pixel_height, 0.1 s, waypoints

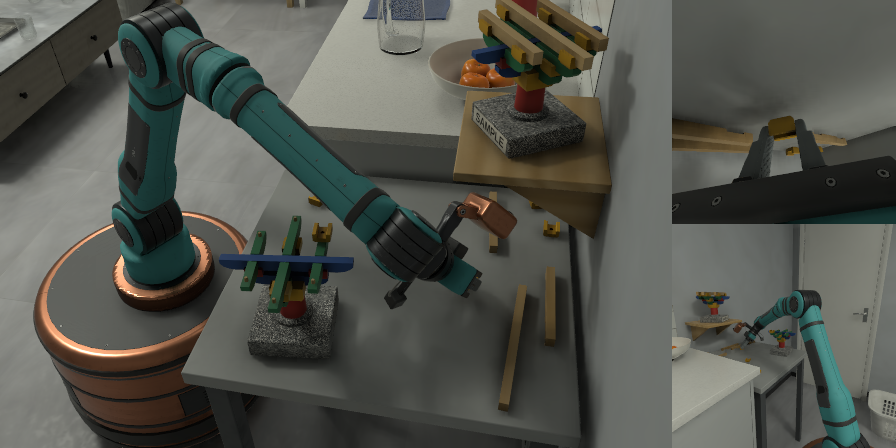R 167 770 769, 50 75 43, -66 0 75, 27. Base. Camera 805, -4 64 77, 100 7 0

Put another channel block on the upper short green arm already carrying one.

R462277040500501501473 B500500500
